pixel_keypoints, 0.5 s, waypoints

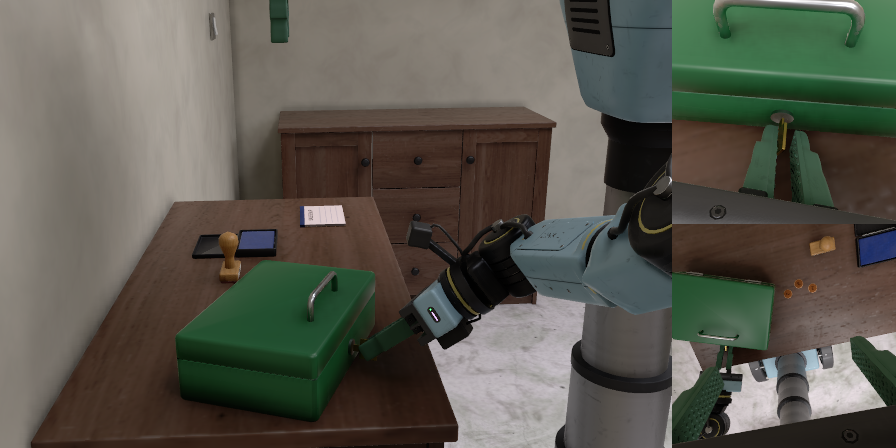R -73 -253 922, 1 95 31, -5 -31 95, 110. L 46 148 851, -75 54 38, 36 -14 92, 13. Camera 1287, -1 -95 -31

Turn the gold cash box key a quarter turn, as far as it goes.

R441103500 L637554475576640502540637461
